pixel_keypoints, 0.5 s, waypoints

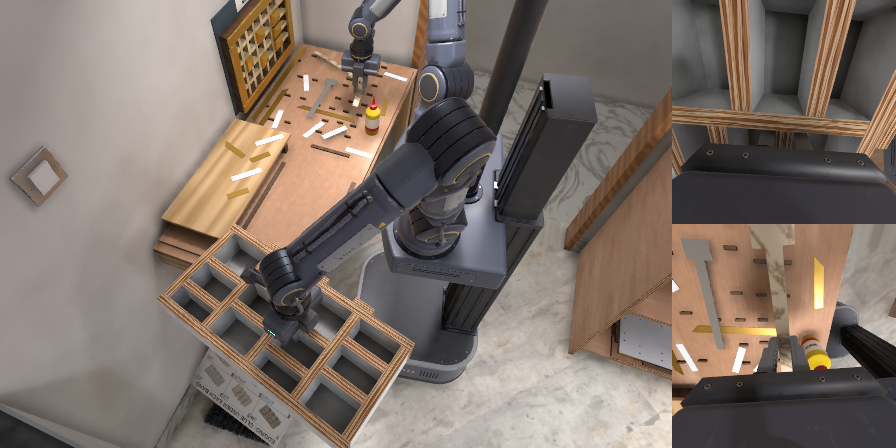R 76 -429 1422, 1 57 82, 97 20 -15, 17. L -74 207 872, 1 56 83, 59 -67 45, 18. Base. Camera 1879, -2 -56 -83

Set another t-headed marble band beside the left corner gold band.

R531256570526301565533304565 L457615494464648490457659499 B500500500
